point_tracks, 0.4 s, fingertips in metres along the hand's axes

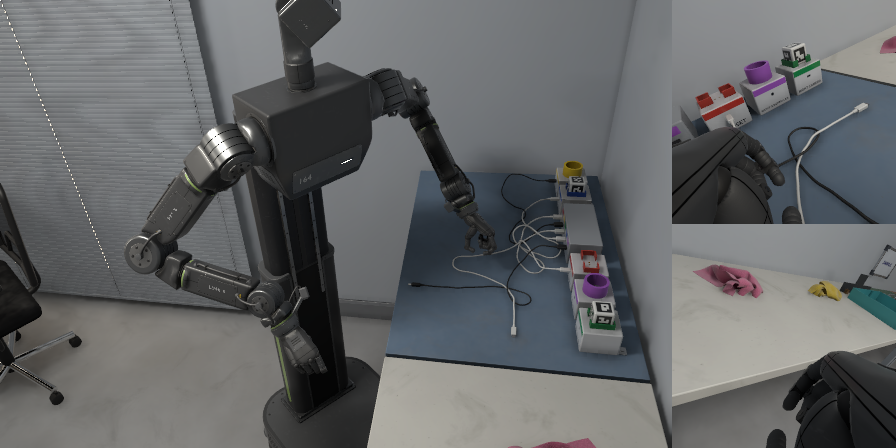R -35 322 1362, 39 65 65, 43 49 -76, 10, tips 14 23 91, 14 56 92, 5 37 62, -8 34 55, -18 33 50. L 404 87 1681, -11 97 21, -90 -18 40, 11, tips 14 -22 91, 14 -56 92, 5 -36 62, -8 -34 55, -18 -33 50. Base. Camera 1152, -9 -81 -58
0: (297.1, 335.8, 1.284)
1: (317.1, 359.0, 1.373)
2: (322.6, 367.9, 1.350)
3 thumb: (0.014, 0.023, 0.091)
4 index: (0.014, 0.056, 0.092)
5 middle: (0.005, 0.037, 0.062)
6 ring: (-0.008, 0.034, 0.055)
7 little: (-0.018, 0.033, 0.050)
10: (484.3, 212.3, 1.656)
11: (472.1, 252.5, 1.688)
12: (483.1, 254.8, 1.675)
13 thumb: (0.014, -0.022, 0.091)
14 index: (0.014, -0.056, 0.092)
15 middle: (0.005, -0.036, 0.062)
16 ring: (-0.008, -0.034, 0.055)
17 little: (-0.018, -0.033, 0.050)
base: (0.000, 0.000, 0.000)

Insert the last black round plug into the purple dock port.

0: (297.1, 335.8, 1.284)
1: (317.1, 359.1, 1.373)
2: (322.5, 368.0, 1.350)
7 little: (-0.018, 0.033, 0.049)
10: (476.3, 217.9, 1.639)
11: (458.7, 255.1, 1.684)
12: (467.9, 259.7, 1.664)
13 thumb: (0.014, -0.023, 0.091)
14 index: (0.014, -0.057, 0.091)
15 middle: (0.005, -0.037, 0.063)
16 ring: (-0.009, -0.034, 0.055)
17 little: (-0.017, -0.033, 0.050)
